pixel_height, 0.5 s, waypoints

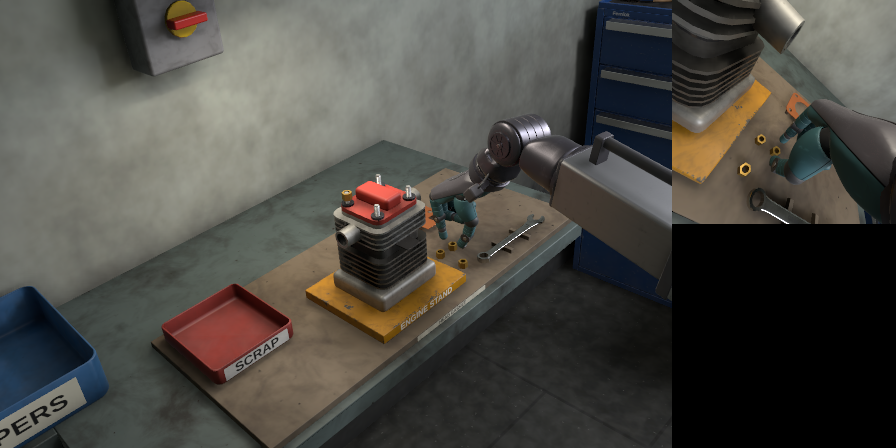R 130 620 939, 0 100 0, -68 0 73, 8, tips 15 28 122, 15 67 123, 6 35 82, -9 30 75, -18 31 65. Base. Camera 658, -6 52 85, 99 11 0

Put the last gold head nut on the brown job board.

R435174166500485499501t500500500i500500500m500502505r500501503l500501506 B500500500
